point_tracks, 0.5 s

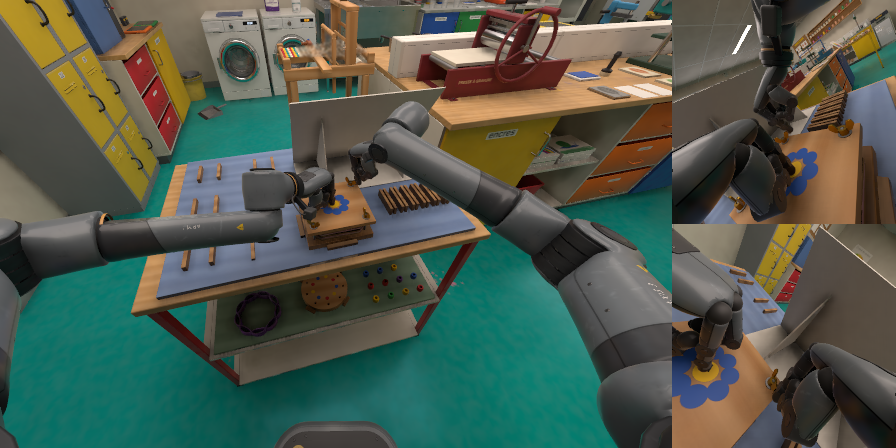R 66 -122 699, 0 67 74, -56 -61 56, 0, tips 23 42 81, 23 43 122, 6 44 75, -13 40 67. L -18 -59 654, 26 44 86, -49 82 -27, 0, tips 23 -43 81, 24 -48 124, 6 -44 75, -13 -40 67. Base. Head 0 47. Camera 522, 0 -69 -73
0: (362.7, 138.6, 0.611)
1: (361.3, 180.5, 0.694)
2: (356.8, 176.8, 0.705)
3: (0.023, 0.042, 0.081)
4: (0.023, 0.043, 0.122)
5: (0.006, 0.044, 0.075)
6: (-0.013, 0.040, 0.067)
10: (312.7, 171.2, 0.551)
11: (326.2, 203.1, 0.652)
12: (330.1, 196.8, 0.657)
13: (0.023, -0.043, 0.081)
14: (0.024, -0.048, 0.124)
15: (0.006, -0.044, 0.075)
16: (-0.013, -0.040, 0.067)
base: (0.000, 0.000, 0.000)
head: (-0.009, 0.819)

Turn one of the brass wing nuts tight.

0: (357.3, 140.7, 0.612)
1: (356.5, 182.5, 0.695)
2: (352.1, 178.8, 0.706)
3: (0.024, 0.044, 0.081)
4: (0.023, 0.046, 0.123)
10: (313.1, 175.6, 0.564)
11: (325.7, 206.8, 0.664)
12: (329.5, 200.8, 0.670)
13: (0.024, -0.044, 0.080)
14: (0.025, -0.056, 0.126)
15: (0.006, -0.043, 0.075)
16: (-0.013, -0.040, 0.066)
head: (-0.006, 0.819)
